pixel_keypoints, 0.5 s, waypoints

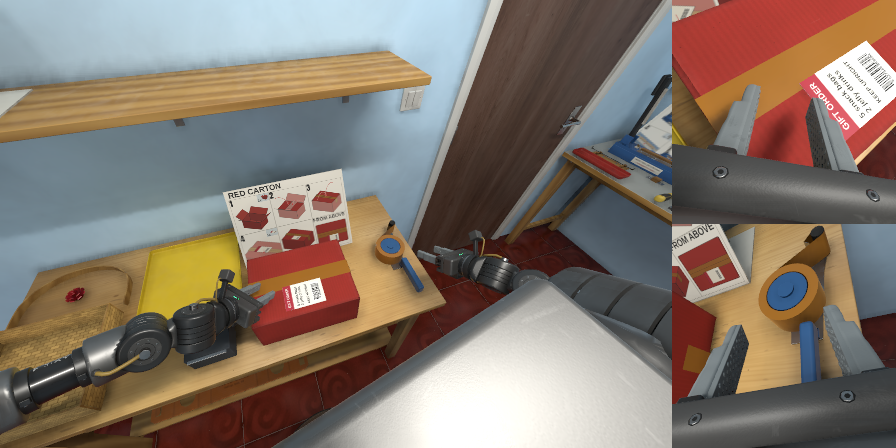R 297 89 803, -49 -19 85, 87 -14 47, 64. L -198 184 690, 38 -9 92, 88 36 -33, 40. Base. Head -28 48. Camera 824, 0 -67 -74

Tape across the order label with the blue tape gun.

R602593557570563567589556536 L393625501436606501419592501 B499500500
